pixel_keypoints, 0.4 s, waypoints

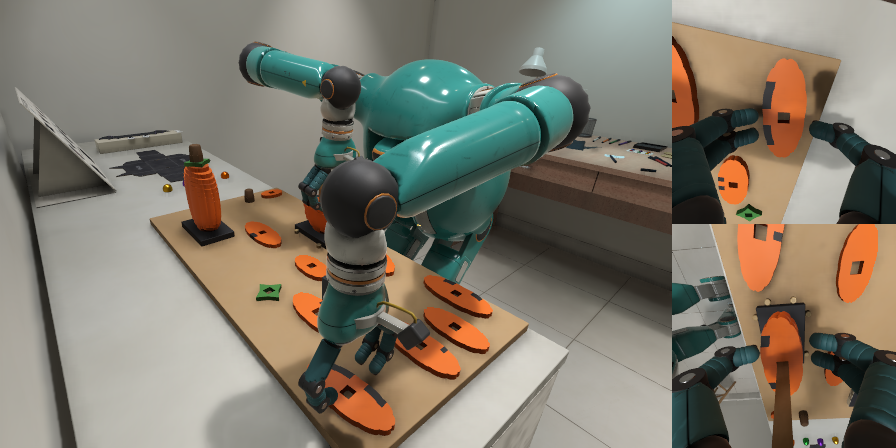R -8 -40 774, -7 86 50, -79 26 -56, 51, tips 0 -34 131, 12 33 131, -12 36 135. L 17 188 439, -2 90 43, -68 31 -67, 51, tips 0 35 132, 12 -33 132, -12 -34 133. Base. Camera 1206, 1 -90 -44

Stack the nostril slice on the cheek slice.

R464388432478469438447483435t500499501i500501501m500497498 L517612500492763496532707503t500500499i500500500m500500500 B500500500
